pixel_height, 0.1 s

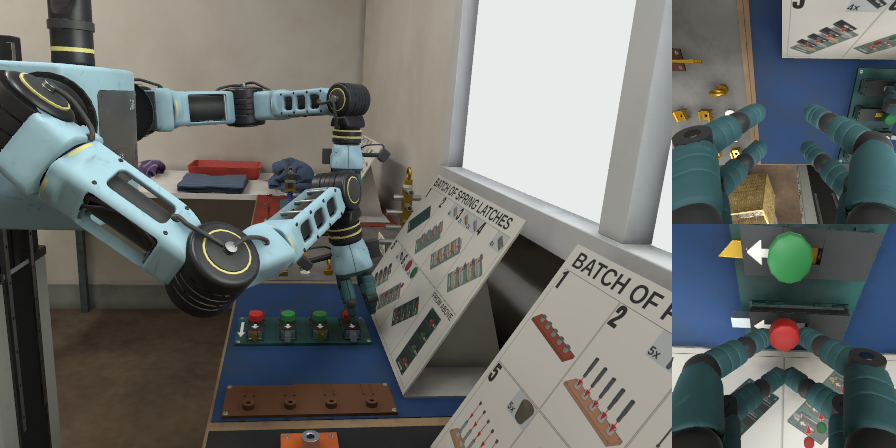R 60 370 886, 24 97 4, -16 0 99, 18, tips 18 -17 130, 19 17 131, -19 6 127, -19 -5 127. L 26 229 1093, 0 100 -1, 10 -1 -99, 30, tips 19 23 131, 19 -23 131, -19 -23 131, -19 23 131. Base. Camera 419, 1 24 97, 100 -4 0

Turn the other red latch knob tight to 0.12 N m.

R360309049500497500485t500508497i500486495m500494497r500506497 L343207189500500500501t500501500i500500500m500500500 B500500500
